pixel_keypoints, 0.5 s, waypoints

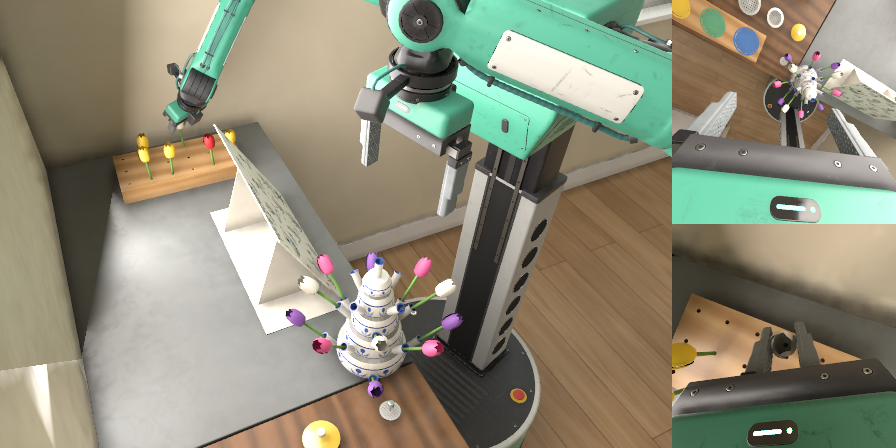R -437 -273 1658, -47 34 81, 60 -55 58, 26. L 83 -53 702, -3 73 69, -68 -52 52, 110. Base. Camera 1862, 2 -73 -69

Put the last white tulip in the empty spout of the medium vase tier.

R351291473334331476344322473 L582295500530392500612472500 B500500500
